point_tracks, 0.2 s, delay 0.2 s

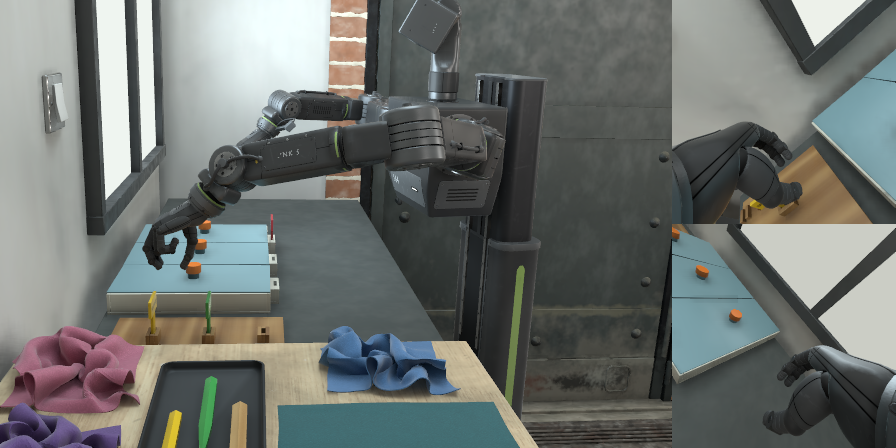R -227 -133 1901, -3 97 24, -93 6 -36, 39, tips 13 13 104, 20 65 105, 6 66 105, -9 34 55, -18 33 50. L -280 65 1240, -11 95 29, 99 8 11, 28, tips 12 -19 104, 20 -60 105, 5 -60 106, -8 -34 56, -18 -33 50. Base. Camera 501, 3 -97 -25
0: (248.6, 126.4, 1.872)
1: (259.4, 171.9, 1.911)
2: (237.3, 172.7, 1.890)
3: (0.013, 0.013, 0.104)
4: (0.020, 0.065, 0.105)
5: (0.006, 0.066, 0.105)
6: (-0.009, 0.034, 0.055)
7: (-0.018, 0.033, 0.050)
10: (174.0, 193.5, 1.205)
11: (185.0, 262.2, 1.242)
12: (156.4, 260.1, 1.237)
13: (0.012, -0.019, 0.104)
14: (0.020, -0.060, 0.105)
15: (0.005, -0.060, 0.106)
16: (-0.008, -0.034, 0.056)
17: (-0.018, -0.033, 0.050)
base: (0.000, 0.000, 0.000)

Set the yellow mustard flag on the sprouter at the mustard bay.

0: (248.5, 126.4, 1.872)
1: (259.4, 171.9, 1.911)
2: (237.2, 172.7, 1.890)
7: (-0.018, 0.033, 0.049)
10: (155.4, 211.4, 1.149)
11: (166.8, 284.1, 1.181)
12: (136.6, 281.9, 1.175)
14: (0.019, -0.059, 0.105)
16: (-0.008, -0.033, 0.056)
17: (-0.018, -0.033, 0.049)
